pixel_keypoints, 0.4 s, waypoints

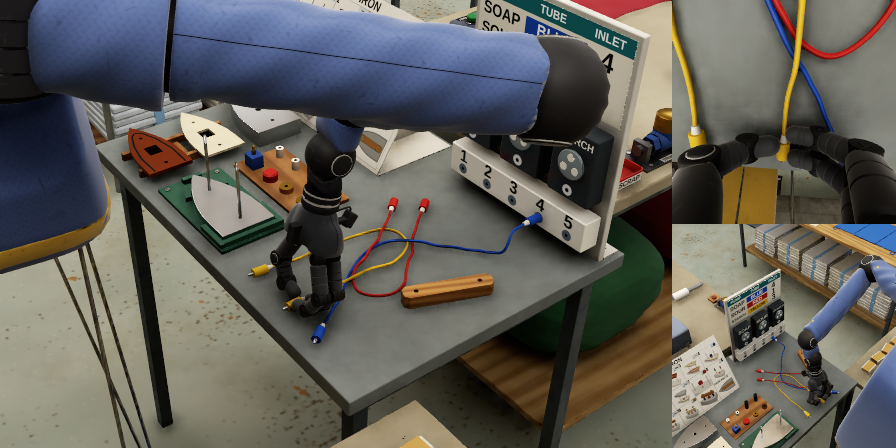R -60 128 1525, -20 87 44, 62 46 -63, 6, tips 0 -16 159, 15 11 159, -15 14 160. Camera 1827, 0 -81 -59

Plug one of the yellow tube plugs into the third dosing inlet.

R479501490466591494471601495t500513493i500492496m500488495
